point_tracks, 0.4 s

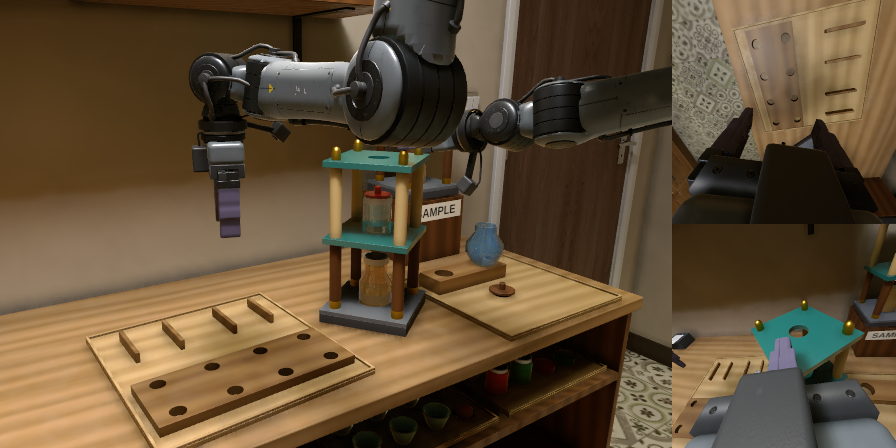R 123 -147 972, -67 0 75, 73 -18 65, 0. L -165 -5 824, -1 96 27, -27 -26 93, 85. Base. Camera 1292, 1 -96 -27
0: (459.9, 132.1, 0.882)
1: (400.2, 141.3, 0.965)
2: (407.5, 140.4, 0.978)
10: (222.7, 140.5, 0.793)
11: (223.6, 211.6, 0.873)
12: (229.5, 229.0, 0.776)
base: (0.000, 0.000, 0.000)

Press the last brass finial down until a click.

0: (466.9, 117.9, 0.893)
1: (401.0, 131.4, 0.965)
2: (422.8, 129.2, 1.004)
10: (222.7, 140.6, 0.792)
11: (223.6, 211.7, 0.873)
12: (229.5, 229.1, 0.776)
